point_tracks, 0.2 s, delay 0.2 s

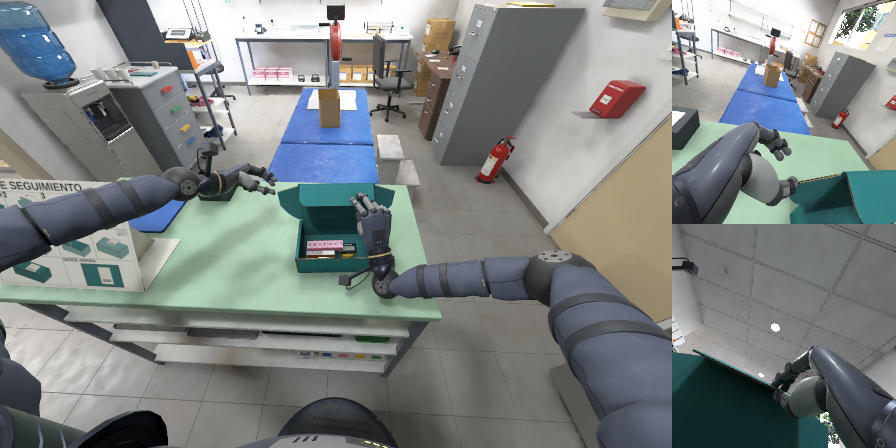R 56 -59 613, -29 -71 65, 2 -68 -73, 0, tips 16 39 124, 26 52 126, 8 56 125, -10 43 56, -22 42 51. L -185 -109 660, 80 32 51, 15 72 -68, 31, tips 15 -24 124, 23 -70 125, 7 -70 125, -9 -40 66, -21 -39 59. Base. Head 5 47. Camera 599, 0 -69 -73
0: (374.0, 233.9, 0.535)
1: (355.8, 203.5, 0.620)
2: (356.4, 197.8, 0.605)
3: (0.016, 0.039, 0.124)
4: (0.026, 0.052, 0.126)
5: (0.008, 0.056, 0.125)
6: (-0.010, 0.043, 0.056)
7: (-0.022, 0.042, 0.051)
10: (226.6, 166.5, 0.599)
11: (269.8, 190.5, 0.643)
12: (270.6, 179.7, 0.677)
13: (0.015, -0.024, 0.124)
14: (0.023, -0.070, 0.125)
15: (0.007, -0.070, 0.125)
16: (-0.009, -0.040, 0.066)
17: (-0.021, -0.039, 0.059)
base: (0.000, 0.000, 0.000)
head: (0.088, 0.815)

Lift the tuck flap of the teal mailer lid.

0: (381.7, 219.1, 0.498)
1: (357.3, 200.4, 0.599)
2: (357.8, 190.6, 0.584)
3: (0.016, 0.035, 0.124)
4: (0.027, 0.058, 0.128)
5: (0.010, 0.060, 0.125)
6: (-0.010, 0.042, 0.056)
7: (-0.021, 0.042, 0.051)
10: (222.8, 170.7, 0.588)
11: (267.6, 193.5, 0.636)
12: (267.5, 182.5, 0.670)
14: (0.024, -0.070, 0.125)
15: (0.007, -0.070, 0.126)
16: (-0.010, -0.040, 0.066)
